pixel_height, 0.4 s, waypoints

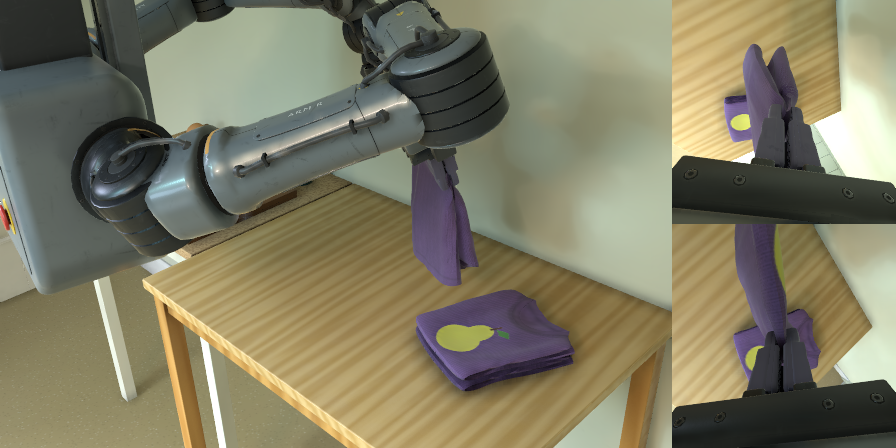R 146 499 1061, 26 91 31, 92 -34 21, 8. L 114 494 1208, 36 92 -13, 92 -33 22, 8. Base. Camera 777, -3 47 88, 100 5 0

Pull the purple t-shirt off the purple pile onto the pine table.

R420173271500500501499 L397137275499505508499 B500500500
